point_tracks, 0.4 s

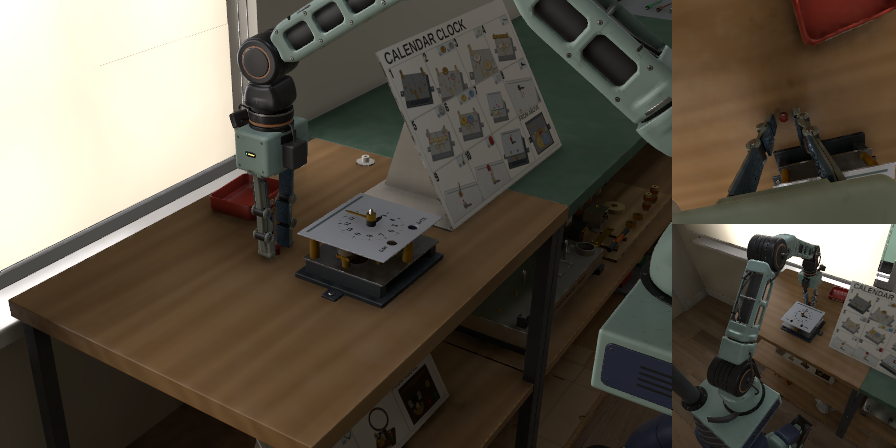R -90 21 1352, 0 89 46, 58 -38 72, 30. Base. Camera 671, 0 -89 -46
0: (272.0, 163.3, 1.296)
1: (264.1, 243.4, 1.334)
2: (285.0, 230.4, 1.370)
base: (0.000, 0.000, 0.000)

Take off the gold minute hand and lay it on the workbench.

0: (277.0, 112.9, 1.258)
1: (268.8, 196.8, 1.296)
2: (290.2, 184.6, 1.332)
